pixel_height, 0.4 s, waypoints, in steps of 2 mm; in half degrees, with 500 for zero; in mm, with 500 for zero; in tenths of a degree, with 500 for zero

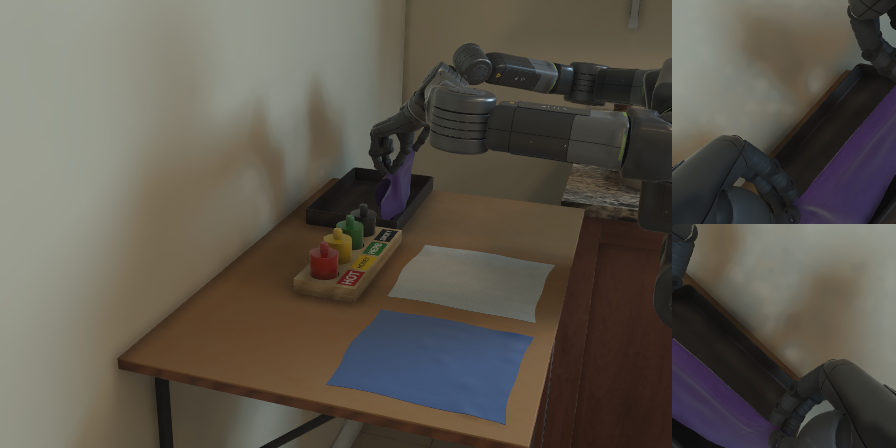R 181 509 1804, -6 100 2, -98 -7 20, 0, tips 15 42 122, 23 56 125, 6 56 124, -10 43 56, -22 42 51. L 118 508 1628, -6 100 2, 82 7 -57, 0, tips 17 -42 123, 24 -56 126, 5 -55 124, -10 -43 56, -22 -42 51. Base. Camera 1531, 0 36 93, 100 -1 0

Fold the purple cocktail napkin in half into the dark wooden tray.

R409153501500500501500t502514494i498491497m499493497r500500500l500500500 L386177501500500501500t501484493i497512495m500507497r500500500l501501501 B500500500
